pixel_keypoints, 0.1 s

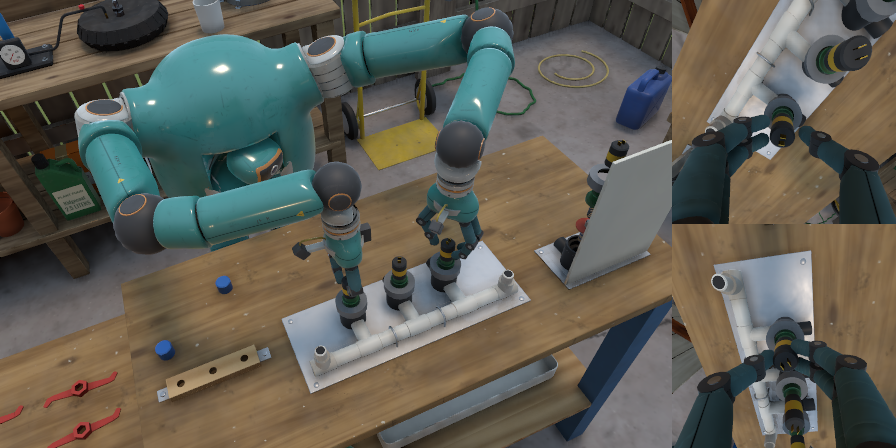R 23 104 923, 9 68 73, -31 -68 67, 16, tips 0 -17 145, 12 15 146, -12 17 146. L 206 37 962, 7 67 73, -83 -36 42, 31, tips 0 25 145, 12 -23 146, -12 -24 147. Base. Camera 1725, -9 -67 -73

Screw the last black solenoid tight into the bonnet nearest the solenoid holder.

R506519499510592505512577494t500531482i500477489m500475488 L616460499594527492625529507t500500500i500500500m500500500 B500500500
